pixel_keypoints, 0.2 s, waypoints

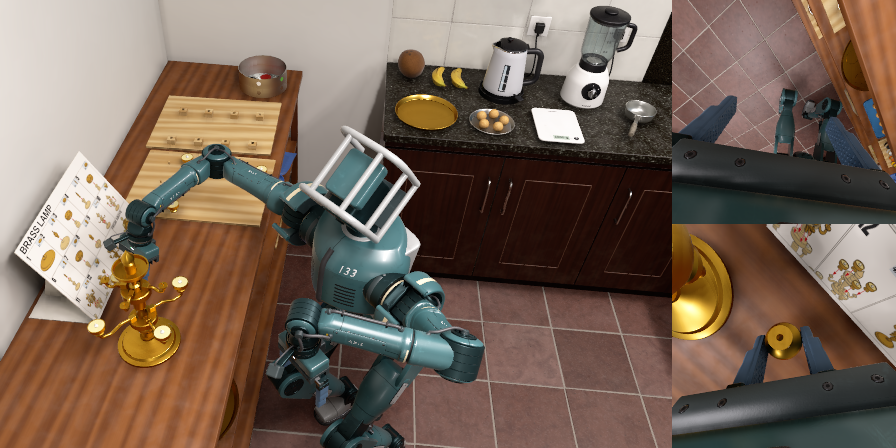R -556 147 1761, -20 84 50, -79 -44 42, 41. L -69 328 1318, -4 73 68, -63 -55 55, 110. Base. Camera 1407, 4 -73 -68

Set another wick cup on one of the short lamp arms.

R306521498310580500299568497 L467681500 B500500500
